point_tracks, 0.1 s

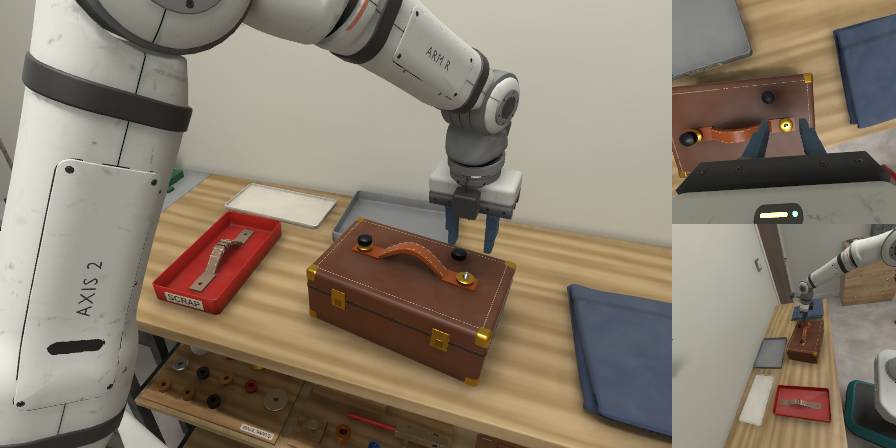R 203 23 629, 16 75 64, 85 22 -48, 42. Camera 1355, -1 -83 -56
0: (473.8, 172.3, 0.552)
1: (449.6, 233.5, 0.644)
2: (491.2, 243.4, 0.615)

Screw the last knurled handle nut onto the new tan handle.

0: (475.2, 161.0, 0.567)
1: (447.8, 226.1, 0.652)
2: (490.0, 232.5, 0.629)
